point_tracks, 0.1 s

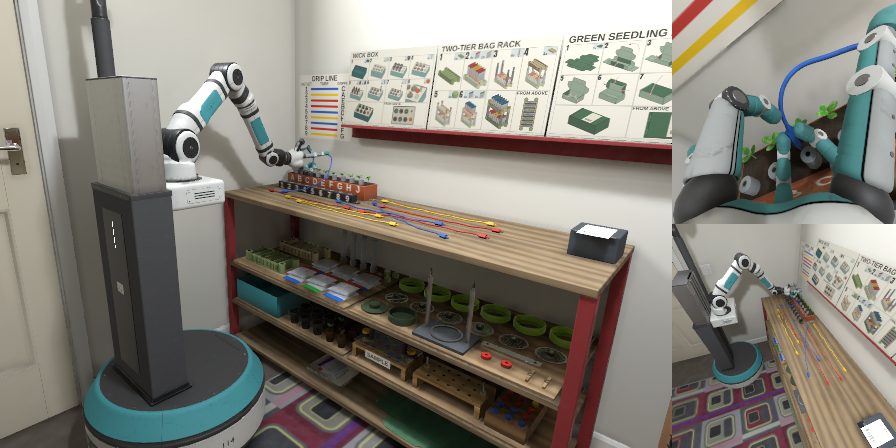R -107 -302 2039, 74 -3 67, -6 99 12, 23, tips 0 -18 133, 110 -36 132, 12 16 133, -12 16 133, -113 -37 129. Base. Camera 1173, 2 -96 -27
0: (292.1, 157.9, 1.958)
1: (312.7, 155.1, 2.036)
2: (312.2, 164.1, 2.041)
3: (0.000, -0.018, 0.133)
4: (0.110, -0.036, 0.132)
5: (0.012, 0.016, 0.133)
6: (-0.012, 0.016, 0.133)
7: (-0.113, -0.037, 0.129)
base: (0.000, 0.000, 0.000)

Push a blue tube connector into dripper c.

0: (292.1, 157.4, 1.958)
1: (312.6, 156.8, 2.037)
2: (312.2, 162.6, 2.040)
3: (0.000, -0.018, 0.132)
4: (0.114, -0.037, 0.128)
5: (-0.005, 0.013, 0.123)
6: (0.003, 0.016, 0.128)
7: (-0.113, -0.036, 0.129)
